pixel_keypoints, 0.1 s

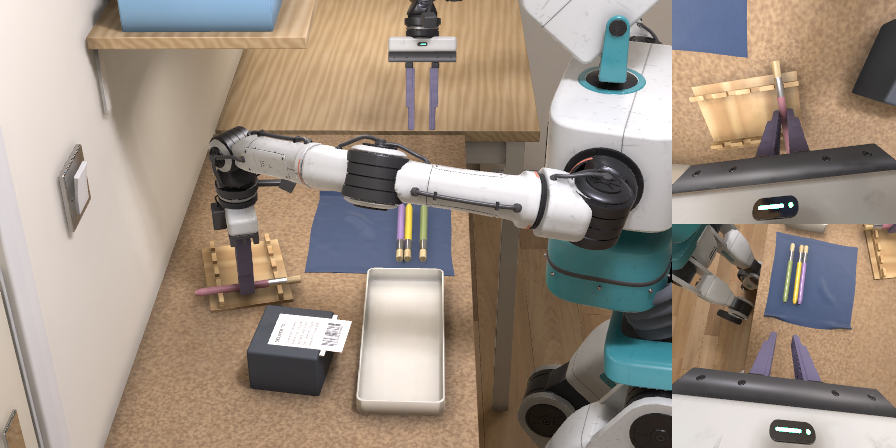R 166 -194 2166, 0 99 13, -100 -1 8, 28. L -152 101 1901, 4 84 54, 18 52 -83, 13. Base. Camera 1133, -4 -84 -54

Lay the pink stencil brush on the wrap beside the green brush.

R585256500 L404478493411575494410562492 B500500500
